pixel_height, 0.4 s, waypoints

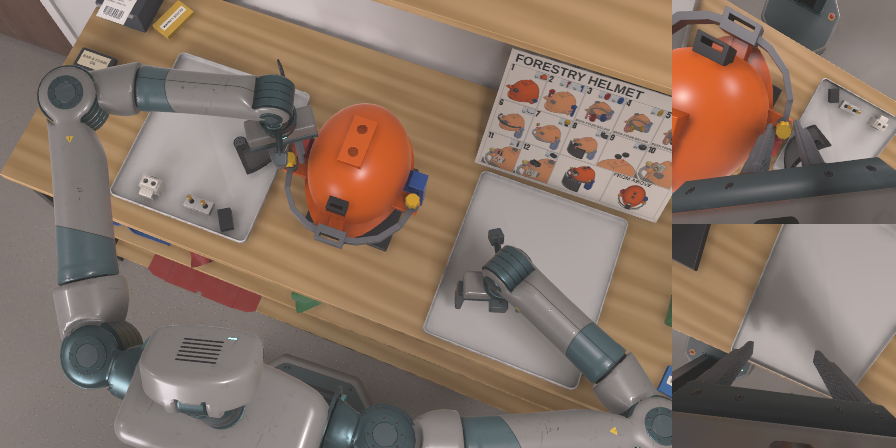R 225 1559 343, 0 100 0, 100 0 -7, 111. L -176 1434 621, -1 100 0, -97 0 -24, 36. Base. Camera 1657, -5 95 32, 100 6 0

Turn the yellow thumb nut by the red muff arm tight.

R488303098 L289158223500419500500 B500500500
